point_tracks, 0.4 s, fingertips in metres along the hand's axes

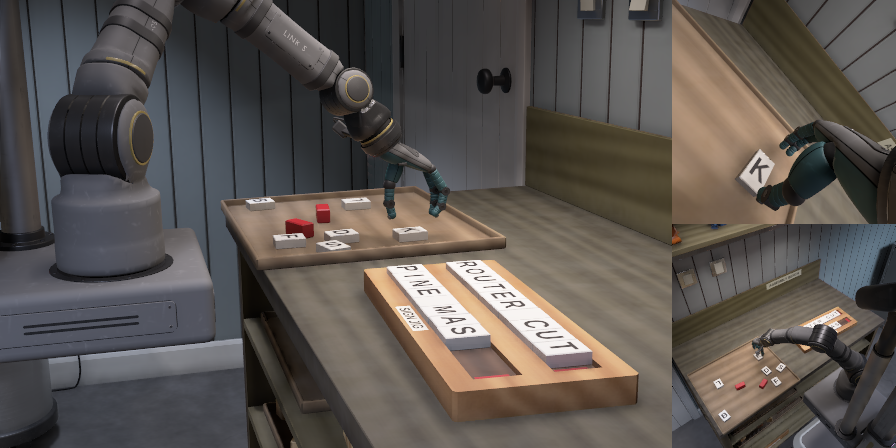R 119 -21 1464, 2 97 22, 97 -8 23, 55, tips 13 6 104, 18 73 105, 4 73 105. Base. Camera 369, -3 -97 -23
0: (411.5, 132.1, 1.438)
1: (388.9, 211.1, 1.456)
2: (434.7, 207.6, 1.473)
3 thumb: (0.013, 0.006, 0.104)
4 index: (0.018, 0.073, 0.105)
5 middle: (0.004, 0.073, 0.105)
base: (0.000, 0.000, 0.000)

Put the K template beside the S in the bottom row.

0: (408.8, 133.4, 1.446)
1: (386.2, 211.9, 1.465)
2: (431.9, 208.3, 1.482)
3 thumb: (0.012, 0.006, 0.104)
4 index: (0.018, 0.074, 0.105)
